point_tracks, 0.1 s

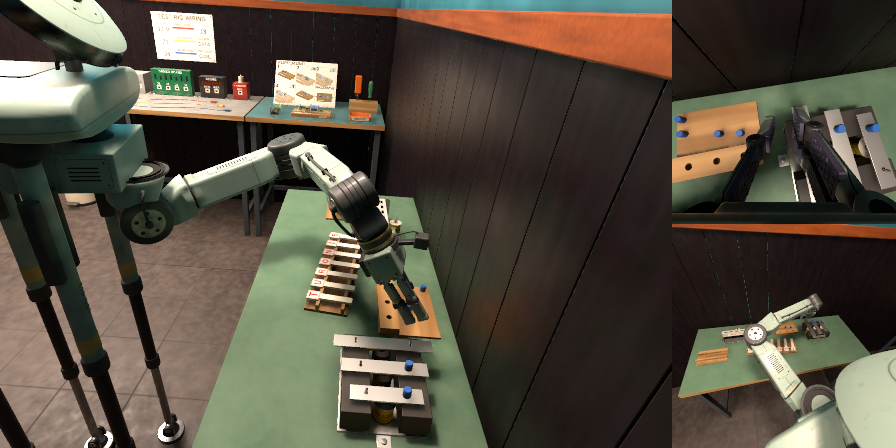R 147 158 736, 48 83 29, -23 43 -87, 23. Base. Camera 607, 6 -87 -49
0: (384.9, 255.7, 0.702)
1: (413.7, 300.2, 0.754)
2: (412.4, 314.3, 0.717)
base: (0.000, 0.000, 0.000)

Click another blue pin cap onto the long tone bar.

0: (386.5, 241.6, 0.747)
1: (413.5, 283.2, 0.803)
2: (413.2, 295.9, 0.765)
